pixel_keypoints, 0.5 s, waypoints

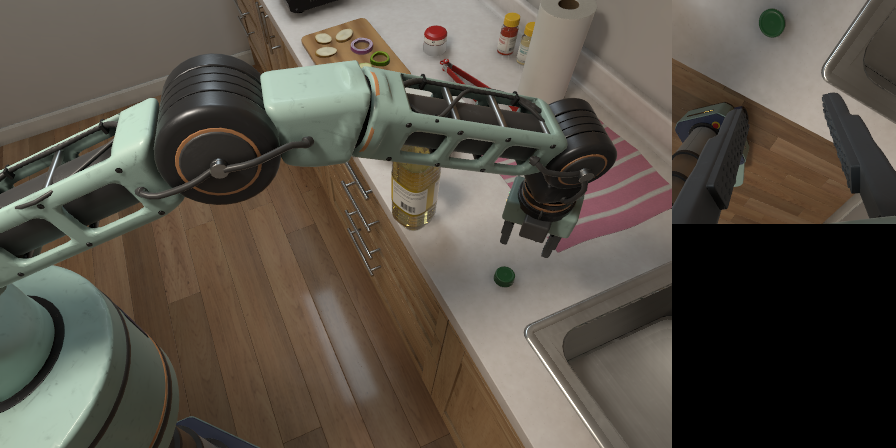R 287 33 721, 12 53 84, 89 31 -33, 50. Camera 821, -9 -58 -81

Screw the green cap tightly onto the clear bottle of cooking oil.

R670518712653546690676589676
